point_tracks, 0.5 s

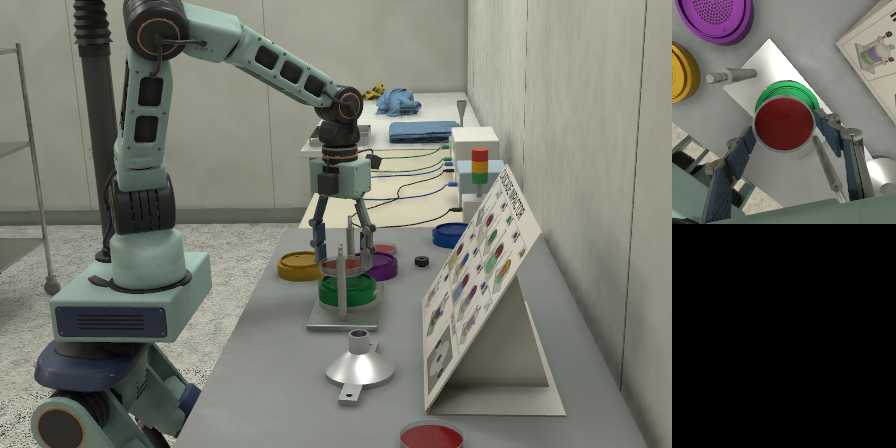R 13 60 1513, 3 96 27, 83 13 -54, 86. Base. Camera 1442, -4 -96 -28
0: (340.0, 192.3, 1.480)
1: (318.1, 251.7, 1.541)
2: (366.6, 260.2, 1.484)
base: (0.000, 0.000, 0.000)

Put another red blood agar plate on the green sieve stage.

0: (343.0, 200.3, 1.484)
1: (323.4, 259.8, 1.543)
2: (368.4, 267.5, 1.490)
